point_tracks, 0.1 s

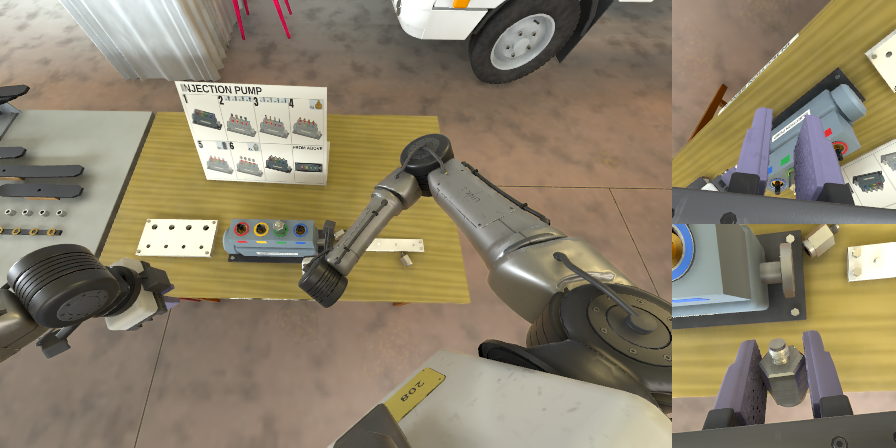R -31 95 647, -4 -10 99, 100 -6 3, 29. L -318 136 449, 0 38 93, -56 -77 31, 20. Base. Camera 787, 0 -38 -93
0: (322.6, 272.7, 0.528)
1: (313.9, 259.4, 0.646)
2: (332.5, 258.2, 0.648)
10: (105.6, 288.9, 0.338)
11: (158.6, 287.8, 0.455)
12: (165.9, 306.6, 0.443)
base: (0.000, 0.000, 0.000)

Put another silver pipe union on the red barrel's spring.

0: (306.4, 273.1, 0.507)
1: (305.7, 251.1, 0.622)
2: (313.6, 250.6, 0.623)
10: (105.4, 288.9, 0.338)
11: (158.5, 287.8, 0.455)
12: (165.8, 306.6, 0.443)
